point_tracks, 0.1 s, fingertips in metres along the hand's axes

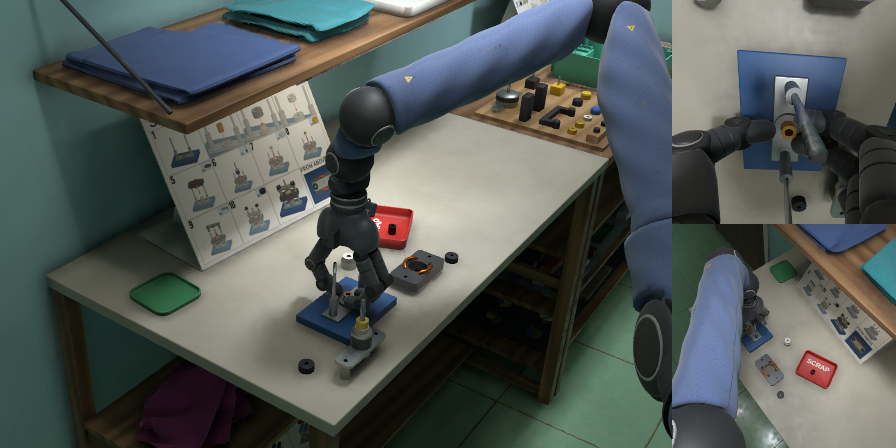R 17 128 1513, -2 88 48, 82 29 -50, 16, tips 0 -20 159, 15 19 159, -15 19 160. Base. Camera 904, 3 -86 -50
0: (346.6, 236.5, 1.456)
1: (336.1, 293.8, 1.522)
2: (353.6, 300.8, 1.504)
3 thumb: (0.000, -0.020, 0.159)
4 index: (0.015, 0.019, 0.159)
5 middle: (-0.015, 0.019, 0.160)
base: (0.000, 0.000, 0.000)

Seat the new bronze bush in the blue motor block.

0: (346.9, 234.5, 1.453)
1: (336.0, 291.8, 1.520)
2: (354.3, 299.1, 1.501)
4 index: (0.015, 0.020, 0.161)
5 middle: (-0.015, 0.020, 0.161)
